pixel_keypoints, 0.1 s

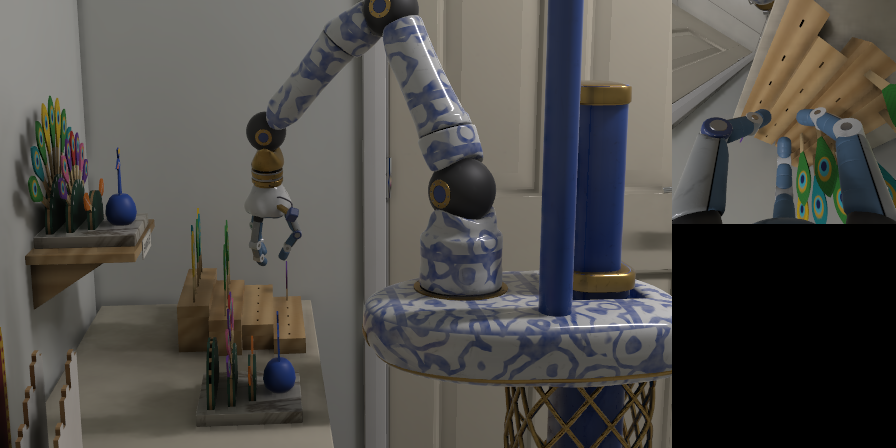R -130 58 1940, 0 91 40, -100 2 -6, 34, tips 0 -25 147, 22 13 147, -22 13 147. Base. Camera 1394, -1 -98 -20

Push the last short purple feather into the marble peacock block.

R436464523453541529423542528t500500500i499500499m500500499
